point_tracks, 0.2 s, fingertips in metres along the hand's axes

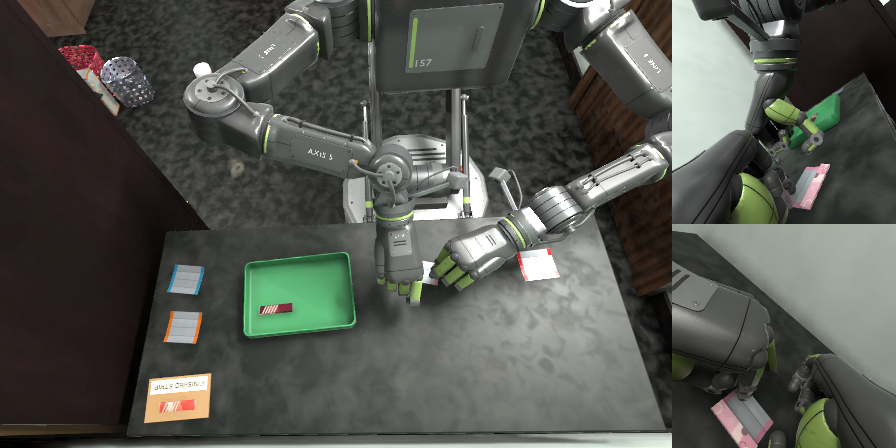R 128 100 734, 10 50 86, 8 86 -51, 29, tips 16 16 107, 16 78 107, 6 44 74, -10 40 66, -21 39 60. L 181 91 735, -46 61 65, 78 -7 62, 0, tips 21 -44 80, 17 -47 124, 6 -43 74, -10 -40 67, -22 -39 60. Base. Camera 1512, -9 -44 -89
0: (408.7, 248.7, 0.631)
1: (403.0, 265.7, 0.747)
2: (407.5, 290.9, 0.722)
3 thumb: (0.016, 0.016, 0.107)
4 index: (0.016, 0.078, 0.107)
5 middle: (0.006, 0.044, 0.074)
6 ring: (-0.010, 0.040, 0.066)
7 little: (-0.021, 0.039, 0.060)
10: (480.3, 234.0, 0.657)
11: (437.8, 272.1, 0.741)
12: (430.9, 273.6, 0.728)
13 thumb: (0.021, -0.044, 0.080)
14 index: (0.017, -0.047, 0.124)
15 middle: (0.006, -0.043, 0.074)
16 ring: (-0.010, -0.040, 0.067)
17 little: (-0.022, -0.039, 0.060)
base: (0.000, 0.000, 0.000)

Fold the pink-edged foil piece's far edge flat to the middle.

0: (408.6, 248.8, 0.631)
1: (403.0, 265.7, 0.747)
2: (407.6, 291.0, 0.722)
5 middle: (0.006, 0.044, 0.075)
10: (482.0, 238.3, 0.653)
11: (437.4, 272.6, 0.741)
12: (430.0, 273.4, 0.729)
13 thumb: (0.021, -0.045, 0.080)
14 index: (0.017, -0.047, 0.125)
16 ring: (-0.010, -0.040, 0.066)
